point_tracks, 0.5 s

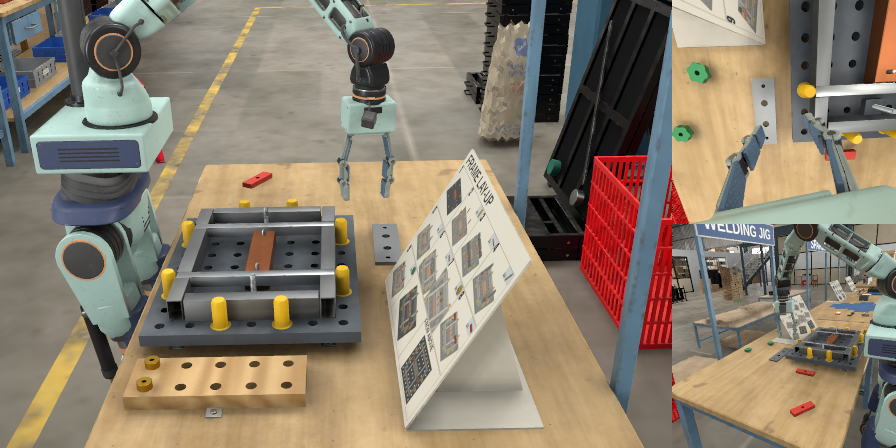R 59 -72 1510, -2 91 42, -97 8 -22, 70. Base. Camera 1523, -2 -91 -42
0: (366.8, 129.4, 1.459)
1: (385.9, 185.4, 1.519)
2: (342.7, 188.4, 1.500)
base: (0.000, 0.000, 0.000)

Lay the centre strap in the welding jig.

0: (386.6, 168.7, 1.502)
1: (407.9, 223.1, 1.552)
2: (364.3, 223.7, 1.553)
